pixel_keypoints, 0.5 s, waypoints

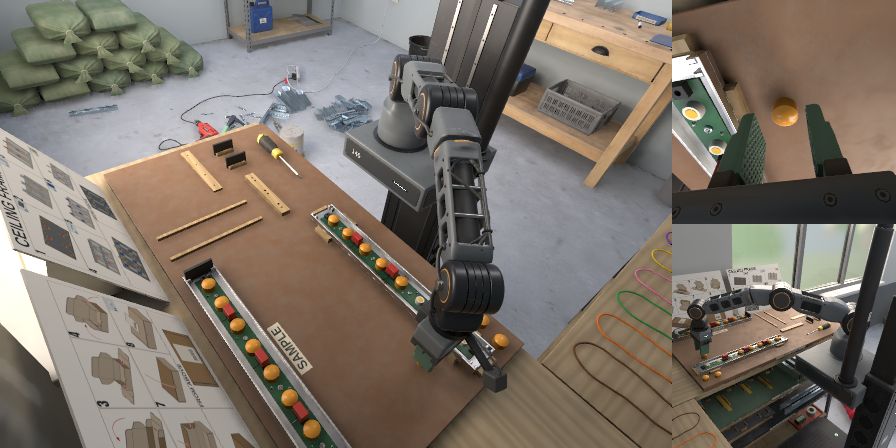R 166 219 672, -9 70 71, -77 41 -50, 38. Base. Camera 680, 9 -70 -71

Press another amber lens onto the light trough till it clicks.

R610650537 B500500500
